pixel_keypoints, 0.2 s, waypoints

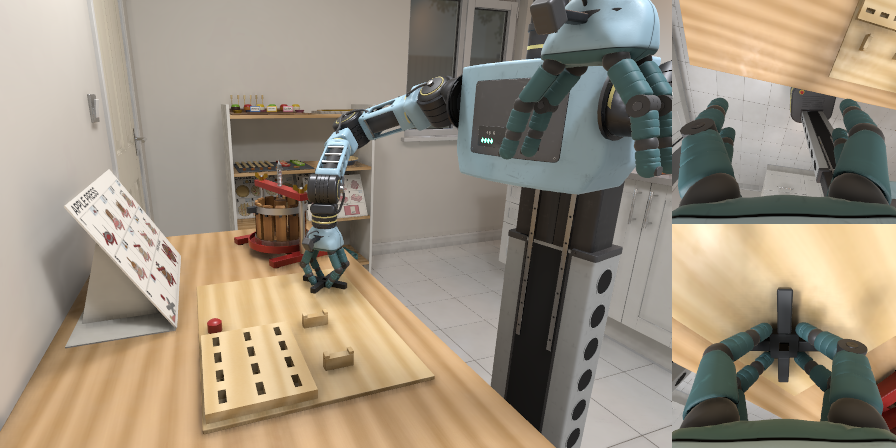R -27 132 996, 0 96 28, -90 -13 41, 24, tips 19 -20 131, 19 20 131, -19 20 131, -19 -20 131. L 233 -69 394, 0 96 28, -51 -24 82, 112, tips 19 66 131, 19 -66 131, -19 -66 131, -19 66 131. Base. Camera 1212, 0 -96 -28

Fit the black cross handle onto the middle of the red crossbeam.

R488500496493573499483569493t500507498i500490497m500492498r500508498 L764185500681382500821402500 B500500500
